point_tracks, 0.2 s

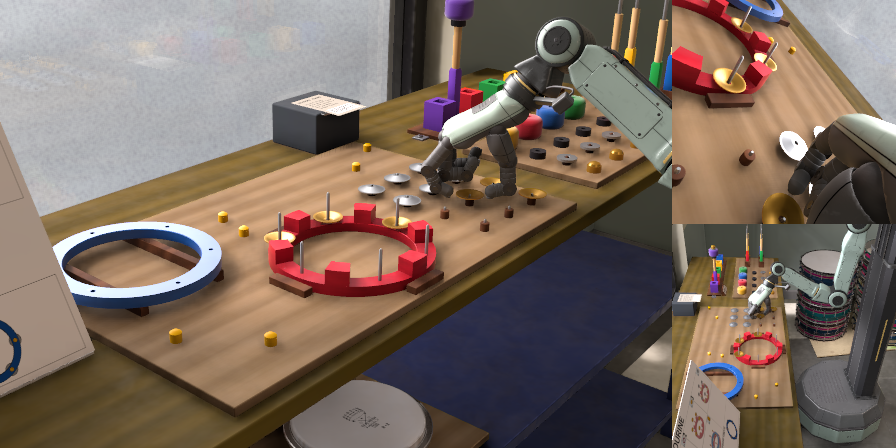R 200 -39 1398, -1 92 39, -100 -4 7, 28, tips 22 24 128, 22 89 130, 8 53 89, -13 48 80. Camera 1320, 1 -92 -40
0: (473.0, 120.4, 1.351)
1: (483.6, 197.7, 1.397)
2: (451.6, 196.4, 1.400)
3: (0.022, 0.024, 0.128)
4: (0.022, 0.089, 0.130)
5: (0.008, 0.053, 0.089)
6: (-0.013, 0.048, 0.080)

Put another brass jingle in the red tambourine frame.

0: (472.9, 120.5, 1.351)
1: (482.9, 197.7, 1.397)
2: (452.2, 196.6, 1.400)
3: (0.022, 0.026, 0.128)
4: (0.022, 0.087, 0.130)
6: (-0.013, 0.049, 0.080)
